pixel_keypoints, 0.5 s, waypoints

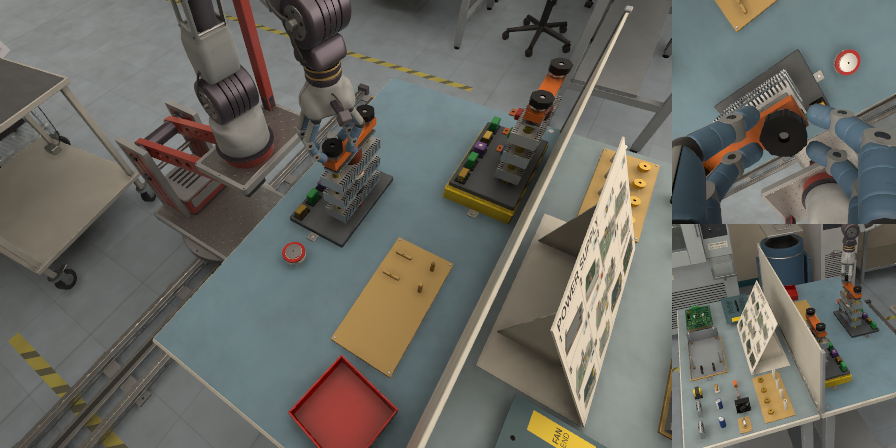R -7 -154 727, 9 57 82, -91 38 -17, 39, tips 18 -28 147, 18 28 147, -18 28 147, -18 -28 146. Camera 766, -8 -57 -82

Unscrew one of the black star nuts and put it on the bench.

R489303500505379492486383507t500510500i500490500m500490500r500509500
